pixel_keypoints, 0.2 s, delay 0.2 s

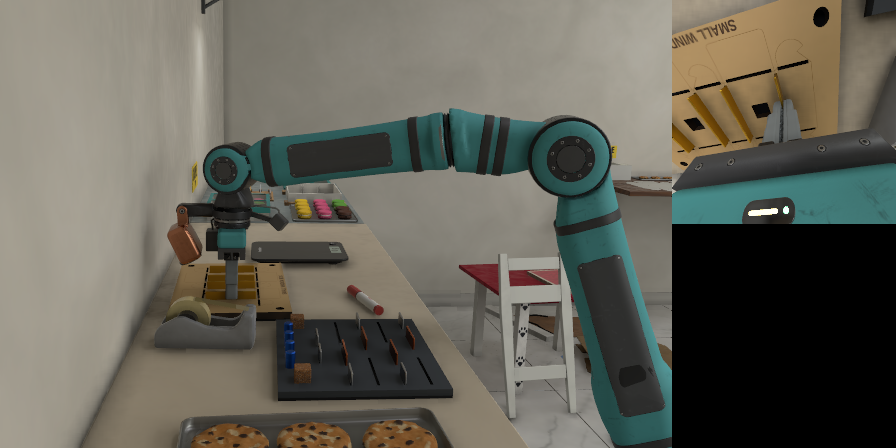R -188 121 1220, -4 98 20, 14 21 -97, 2. Base. Camera 404, 3 -98 -20

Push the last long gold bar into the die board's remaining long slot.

R395500499394595497394600501 B500500500
